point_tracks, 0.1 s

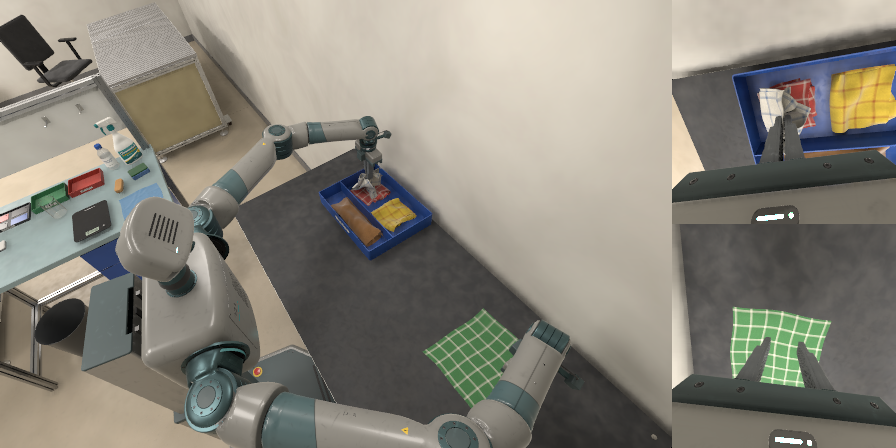R 478 410 926, 14 63 77, -85 47 -23, 49. L 143 -210 1503, 10 57 82, 51 67 -53, 4. Base. Camera 1150, -13 -63 -77
0: (526.5, 361.7, 0.834)
1: (522.9, 368.7, 0.934)
2: (504.0, 383.6, 0.917)
10: (367.5, 154.4, 1.405)
11: (369.6, 176.3, 1.497)
12: (366.4, 172.9, 1.510)
base: (0.000, 0.000, 0.000)

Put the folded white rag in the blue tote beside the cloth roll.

0: (526.5, 361.7, 0.834)
1: (522.9, 368.6, 0.934)
2: (504.0, 383.5, 0.917)
10: (369.9, 158.5, 1.405)
11: (371.0, 179.3, 1.500)
12: (368.4, 176.4, 1.510)
